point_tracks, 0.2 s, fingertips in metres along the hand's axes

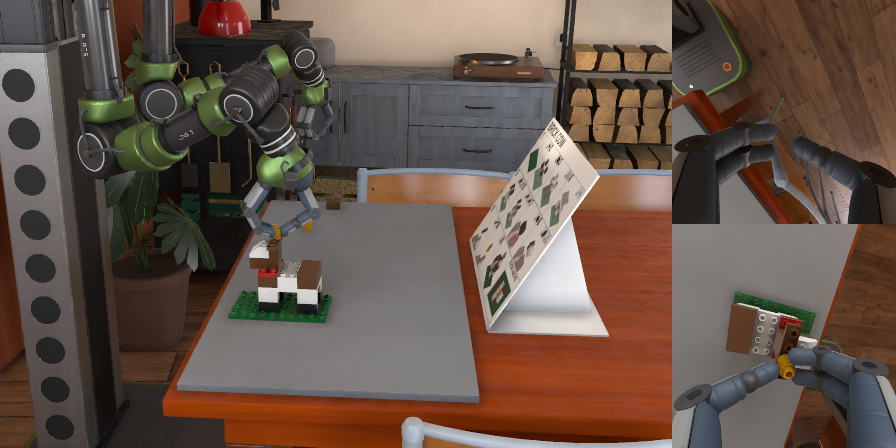R -97 19 1391, -14 95 29, -96 -6 -27, 9, tips 0 -13 128, 12 13 130, -12 14 130. L -48 -212 2121, 0 95 32, 57 -26 78, 16, tips 0 17 129, 12 -16 131, -12 -16 131. Base. Camera 610, 0 -95 -33
0: (284.8, 163.9, 1.356)
1: (284.4, 235.3, 1.395)
2: (267.0, 234.3, 1.387)
3 thumb: (0.000, -0.013, 0.128)
4 index: (0.012, 0.013, 0.130)
5 middle: (-0.012, 0.014, 0.130)
10: (315.3, 89.9, 2.083)
11: (319.8, 136.6, 2.135)
12: (311.4, 139.3, 2.108)
13 thumb: (0.000, 0.017, 0.129)
14 index: (0.012, -0.016, 0.131)
15 middle: (-0.012, -0.016, 0.131)
base: (0.000, 0.000, 0.000)

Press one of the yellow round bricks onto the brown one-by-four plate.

0: (284.6, 158.1, 1.353)
1: (287.6, 230.0, 1.394)
2: (263.5, 228.7, 1.383)
3 thumb: (0.000, -0.020, 0.129)
4 index: (0.012, 0.020, 0.131)
5 middle: (-0.012, 0.020, 0.130)
10: (315.2, 89.9, 2.083)
11: (319.8, 136.6, 2.135)
12: (311.3, 139.3, 2.107)
13 thumb: (0.000, 0.017, 0.130)
14 index: (0.012, -0.015, 0.131)
15 middle: (-0.012, -0.015, 0.131)
